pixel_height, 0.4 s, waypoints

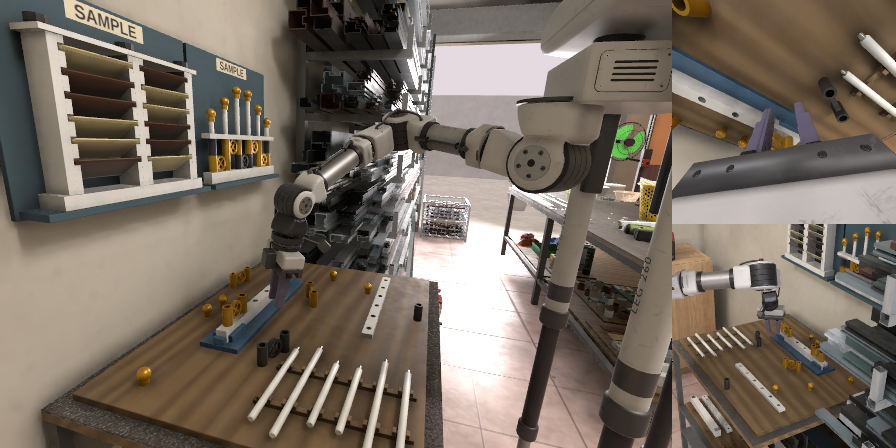R -118 342 692, -16 99 1, 48 9 -87, 30. Base. Camera 447, 1 24 97, 100 -4 0

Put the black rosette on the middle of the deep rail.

R273329076502455481500 B500500500
